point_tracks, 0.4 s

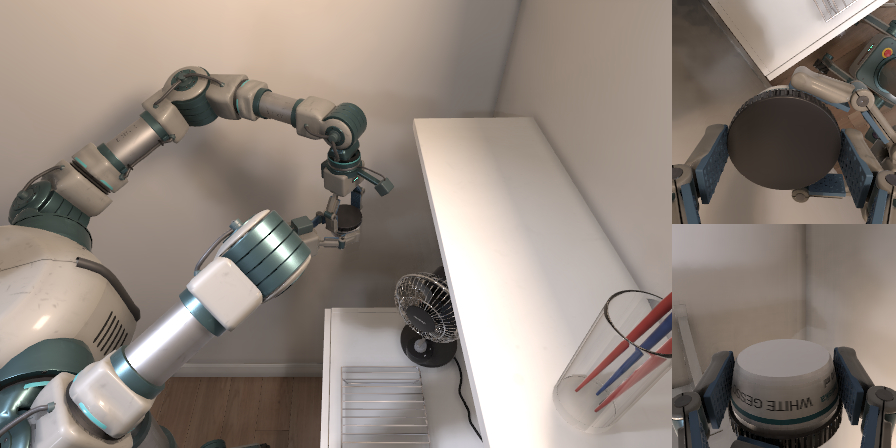R 19 3 972, 84 -26 47, -53 -57 63, 68. L 18 -17 952, 2 73 68, -61 55 -57, 75. Base. Camera 1888, -2 -73 -68
0: (295.0, 239.7, 0.915)
1: (355.0, 236.5, 0.944)
2: (333.2, 213.2, 0.999)
10: (343.2, 169.5, 0.870)
11: (329.9, 227.6, 0.925)
12: (356.5, 203.5, 0.979)
base: (0.000, 0.000, 0.000)

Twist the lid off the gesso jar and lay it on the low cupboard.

0: (295.0, 239.5, 0.915)
1: (353.9, 235.0, 0.946)
2: (334.5, 214.0, 0.995)
10: (343.2, 169.5, 0.870)
11: (347.0, 228.9, 0.921)
12: (339.9, 202.3, 0.983)
